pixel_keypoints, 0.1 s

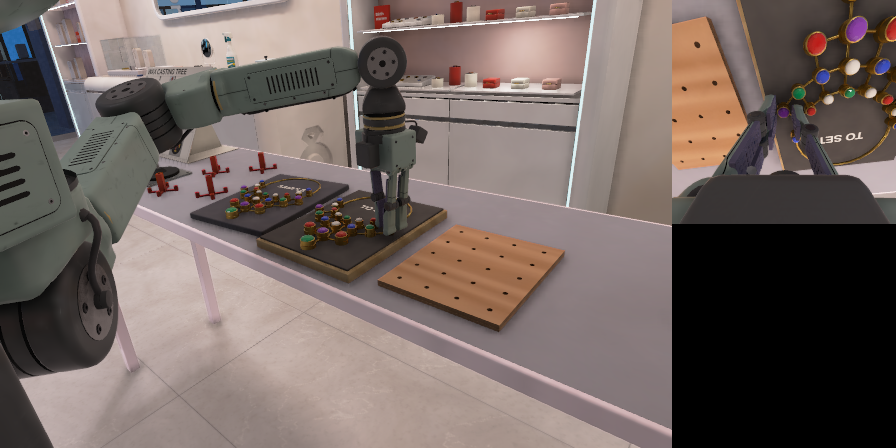R 86 -9 739, 8 91 41, -61 -28 75, 20. Base. Camera 346, -9 -91 -40

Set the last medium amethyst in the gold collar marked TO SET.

R548380497561492493540481502 B500500500
